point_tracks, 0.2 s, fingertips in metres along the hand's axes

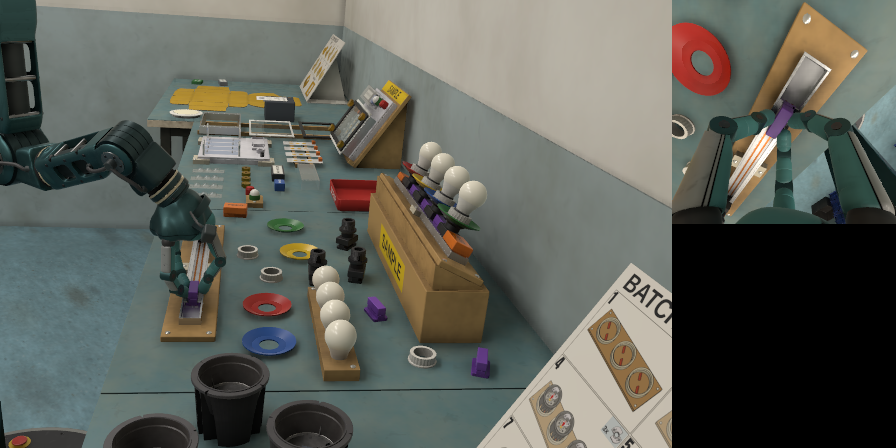R -237 100 1078, 1 93 37, -99 6 -11, 16, tips 0 -21 153, 12 7 150, -12 7 150. Base. Camera 1318, 7 -94 -34
0: (180.9, 215.3, 1.034)
1: (199.4, 284.2, 1.080)
2: (176.6, 285.7, 1.076)
3 thumb: (0.000, -0.021, 0.153)
4 index: (0.012, 0.007, 0.150)
5 middle: (-0.012, 0.007, 0.150)
base: (0.000, 0.000, 0.000)

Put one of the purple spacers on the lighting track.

0: (180.9, 215.5, 1.034)
1: (200.3, 284.4, 1.080)
2: (175.6, 285.9, 1.076)
3 thumb: (0.000, -0.023, 0.152)
4 index: (0.013, 0.008, 0.150)
5 middle: (-0.013, 0.008, 0.150)
